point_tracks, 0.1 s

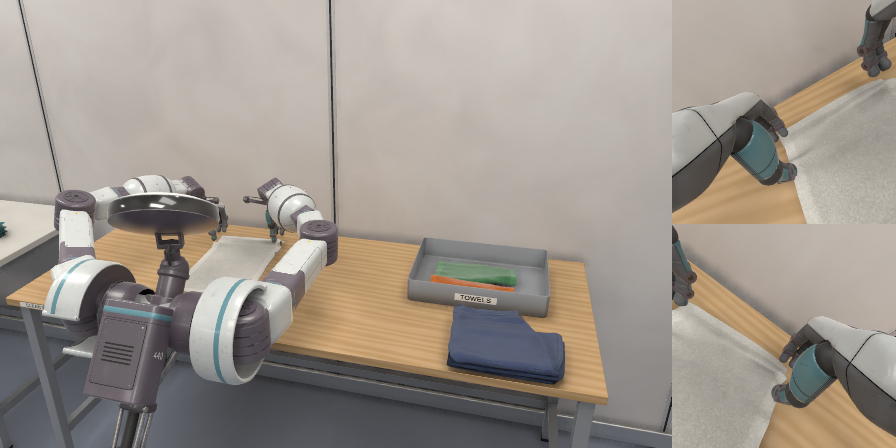R -236 39 2301, -1 91 41, 15 -40 90, 45, tips 21 26 153, 30 91 155, 5 91 155. L -470 31 2332, 7 91 41, -24 41 -88, 53, tips 21 -22 153, 30 -95 155, 6 -95 155. Base. Camera 1799, -2 -92 -40
0: (274.2, 204.7, 2.252)
1: (273.0, 236.4, 2.272)
2: (277.0, 229.5, 2.330)
3: (0.021, 0.026, 0.153)
4: (0.030, 0.091, 0.155)
5: (0.005, 0.091, 0.155)
10: (212.3, 203.1, 2.283)
11: (213.2, 234.8, 2.300)
12: (220.9, 227.0, 2.364)
13: (0.021, -0.022, 0.153)
14: (0.030, -0.095, 0.155)
15: (0.006, -0.095, 0.155)
base: (0.000, 0.000, 0.000)

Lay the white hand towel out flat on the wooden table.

0: (274.3, 205.7, 2.255)
1: (273.2, 237.5, 2.274)
2: (277.1, 230.4, 2.334)
3: (0.021, 0.025, 0.153)
4: (0.030, 0.092, 0.155)
10: (212.5, 204.5, 2.285)
11: (213.1, 236.5, 2.300)
12: (221.2, 228.1, 2.369)
13: (0.022, -0.018, 0.153)
14: (0.030, -0.099, 0.155)
15: (0.006, -0.099, 0.155)
